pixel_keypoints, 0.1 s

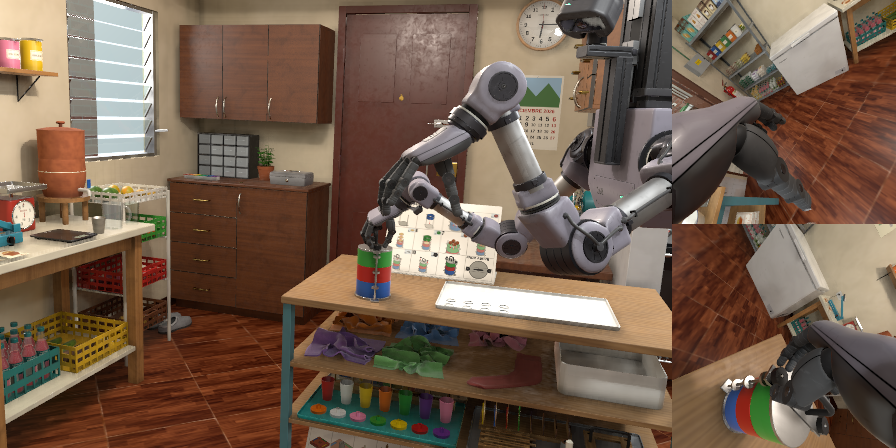R 130 63 1880, -7 90 43, -99 -1 -13, 28, tips 15 25 124, 22 68 125, 5 68 125, -12 43 56, -28 39 52. L 139 -26 983, -4 98 18, 100 4 1, 96, tips 15 12 123, 26 -105 124, 5 -106 125, -16 -106 122, -40 -102 103. Base. Camera 1357, 4 -98 -18

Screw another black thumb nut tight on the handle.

R549475505548527508534529493t500499500i500500500m500500500r500499505l500499505 L588364500 B500500500
